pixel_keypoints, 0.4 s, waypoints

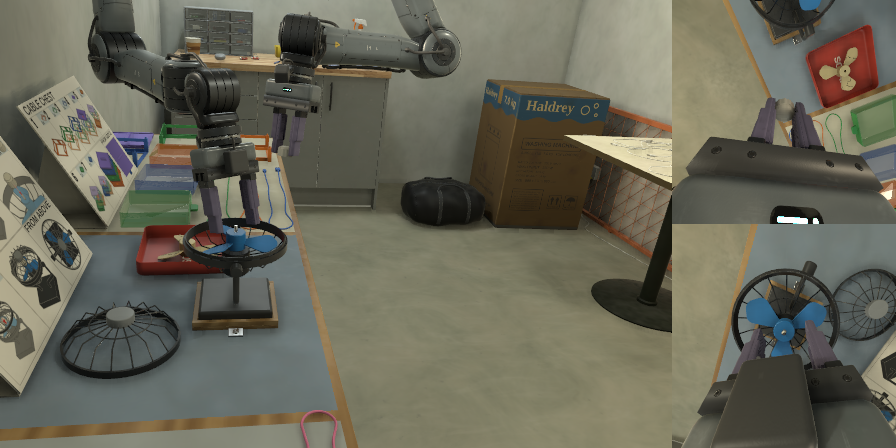R -166 -5 911, 13 98 17, -74 21 -64, 58. L -96 -145 1066, -15 97 20, -92 -21 33, 26. Base. Camera 514, 7 -92 -38

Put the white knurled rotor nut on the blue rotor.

R360359450393468451347481453 L457290498444385495454388502
